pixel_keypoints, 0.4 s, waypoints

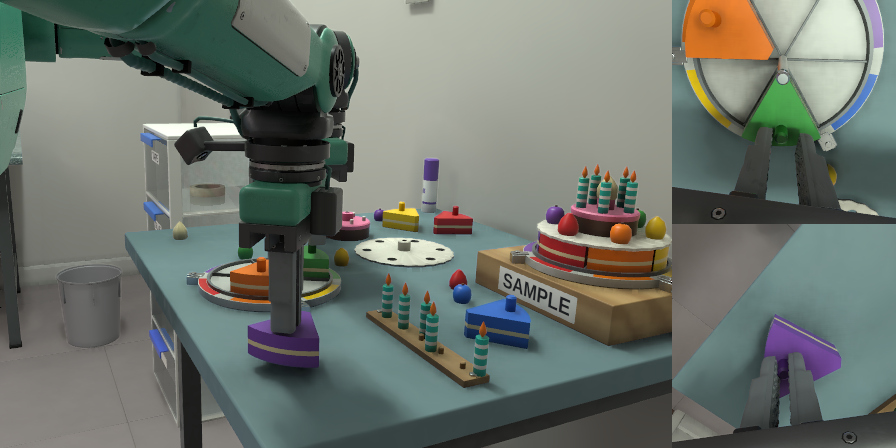R -44 79 557, -3 97 23, 20 -22 96, 9. L -28 10 797, -3 97 24, -30 -23 93, 20. Camera 260, 3 -97 -23

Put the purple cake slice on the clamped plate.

R426330617418518625434513599 L512338592502465585515474592
